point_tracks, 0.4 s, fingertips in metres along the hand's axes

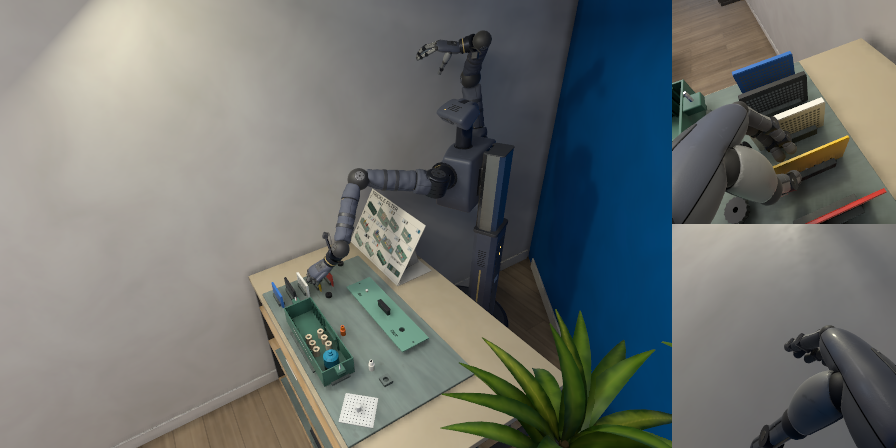R 399 -679 1733, -51 46 73, -85 -41 -33, 96, tips 15 -12 123, 21 106 124, 4 106 125, -13 107 122, -28 104 102. L -87 237 1790, -3 55 84, 89 -37 28, 17, tips 15 -31 125, 24 -63 125, 6 -62 125, -10 -40 66, -21 -39 60. Base. Camera 1219, -10 -84 -53
0: (448.5, 41.6, 1.645)
1: (438.9, 71.0, 1.752)
2: (417.9, 56.3, 1.714)
3 thumb: (0.015, -0.012, 0.123)
4 index: (0.021, 0.106, 0.124)
5 middle: (0.004, 0.106, 0.125)
6 ring: (-0.013, 0.107, 0.122)
7 little: (-0.028, 0.104, 0.102)
10: (315.1, 264.0, 1.690)
11: (319.1, 275.0, 1.795)
12: (311.6, 278.4, 1.785)
13 thumb: (0.015, -0.031, 0.125)
14 index: (0.024, -0.063, 0.125)
15 middle: (0.006, -0.062, 0.125)
16 ring: (-0.010, -0.040, 0.066)
17 little: (-0.021, -0.039, 0.060)
base: (0.000, 0.000, 0.000)

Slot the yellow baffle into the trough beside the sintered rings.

0: (448.4, 41.6, 1.646)
1: (438.9, 71.0, 1.752)
2: (417.8, 56.3, 1.714)
10: (315.1, 264.2, 1.690)
11: (318.1, 275.6, 1.794)
12: (312.7, 278.1, 1.787)
13 thumb: (0.015, -0.037, 0.125)
14 index: (0.024, -0.058, 0.125)
15 middle: (0.006, -0.057, 0.125)
17 little: (-0.021, -0.039, 0.059)
base: (0.000, 0.000, -0.001)
